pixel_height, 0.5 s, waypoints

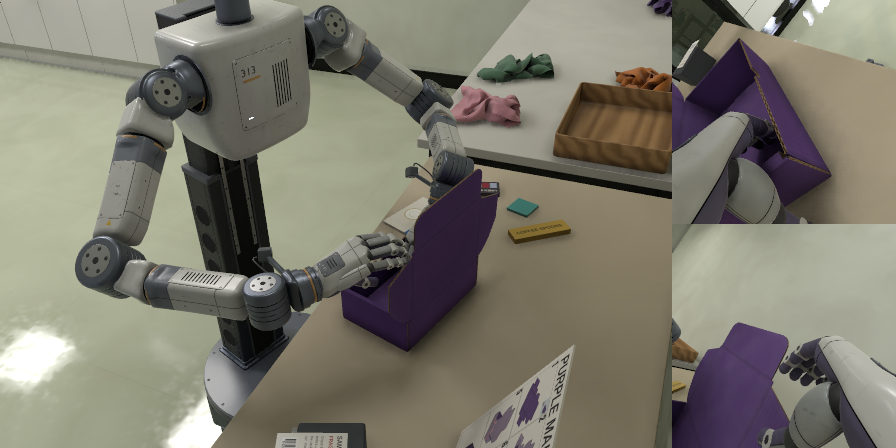R 36 728 912, 72 56 41, 57 -82 12, 64, tips 15 7 124, 21 86 125, 4 87 125, -12 86 122, -27 89 109. L 132 947 1181, 5 100 -3, 68 -1 74, 96, tips 15 9 123, 21 -105 124, 4 -106 125, -13 -107 121, -28 -103 103. Base. Camera 964, -4 57 82, 100 7 0

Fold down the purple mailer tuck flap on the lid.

R406252255516518478499t500500500i500500500m500500500r500500500l500500500 L423266000508500496488t500500500i500500500m501521504r500501500l500499499 B500500500
